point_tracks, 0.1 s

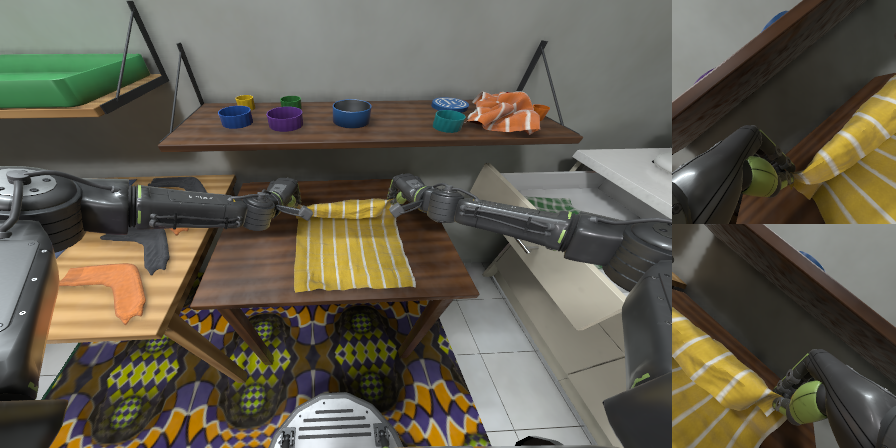R 177 -81 705, -13 28 95, -24 -94 24, 0, tips 14 36 125, 22 49 125, 4 51 126, -13 48 122, -27 49 110. L -124 -69 695, 9 28 96, -15 95 -26, 0, tips 13 -39 125, 22 -49 125, 4 -50 125, -13 -47 122, -27 -49 109. Base. Head -2 45. Camera 1333, 0 -71 -71
0: (408.0, 179.6, 0.591)
1: (392.2, 200.1, 0.703)
2: (390.3, 194.3, 0.708)
3: (0.014, 0.036, 0.125)
4: (0.022, 0.049, 0.125)
5: (0.004, 0.051, 0.126)
6: (-0.013, 0.048, 0.122)
7: (-0.027, 0.049, 0.110)
10: (283.1, 183.6, 0.581)
11: (294.5, 203.9, 0.693)
12: (295.8, 197.9, 0.698)
13: (0.013, -0.039, 0.125)
14: (0.022, -0.049, 0.125)
15: (0.004, -0.050, 0.125)
16: (-0.013, -0.047, 0.122)
17: (-0.027, -0.049, 0.109)
base: (0.000, 0.000, 0.000)
head: (-0.034, 0.785)

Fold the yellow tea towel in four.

0: (410.8, 183.0, 0.577)
1: (395.1, 206.6, 0.684)
2: (392.8, 200.9, 0.691)
3: (0.020, 0.071, 0.108)
4: (0.018, 0.030, 0.116)
5: (0.005, 0.040, 0.120)
6: (-0.012, 0.047, 0.122)
7: (-0.028, 0.049, 0.109)
10: (283.8, 187.8, 0.565)
11: (294.8, 210.8, 0.673)
12: (296.3, 204.8, 0.680)
13: (0.020, -0.075, 0.107)
14: (0.019, -0.031, 0.116)
15: (0.005, -0.042, 0.120)
17: (-0.028, -0.050, 0.109)
